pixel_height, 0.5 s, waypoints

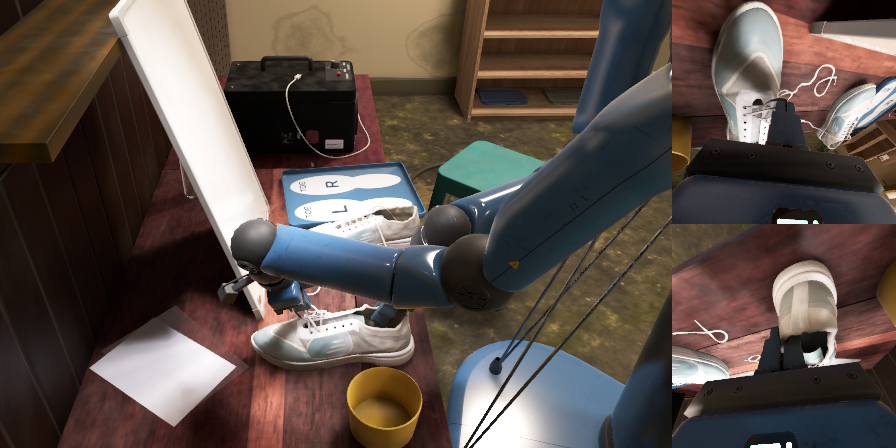R 89 768 759, -42 91 5, -13 -1 -99, 8. L -54 736 754, 25 89 38, -15 -36 92, 0. Base. Camera 825, 1 60 80, 100 -1 0

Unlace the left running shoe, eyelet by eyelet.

R380313055500500499492 L299301089501499501519 B500500500
